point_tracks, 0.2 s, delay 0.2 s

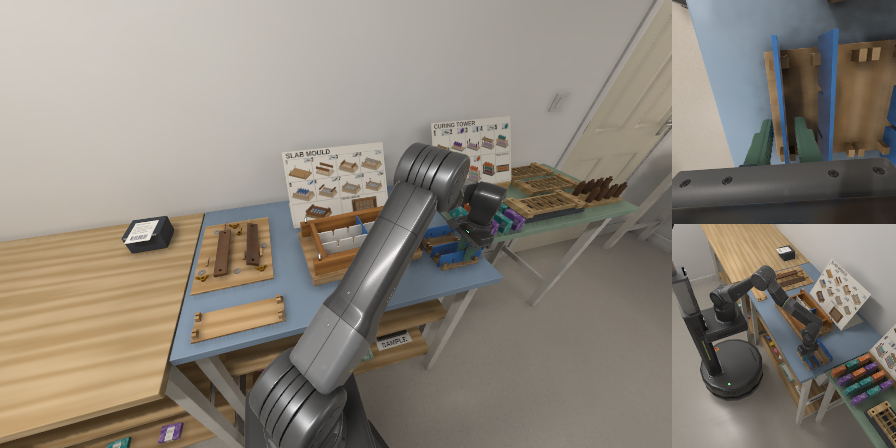R 429 102 828, 0 78 62, -26 -60 76, 24. Base. Camera 1490, 0 -78 -62
0: (475.0, 225.7, 0.753)
1: (466.9, 258.1, 0.811)
2: (458.3, 249.0, 0.845)
base: (0.000, 0.000, 0.000)

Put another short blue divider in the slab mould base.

0: (475.0, 225.8, 0.753)
1: (464.5, 255.6, 0.820)
2: (460.6, 251.4, 0.835)
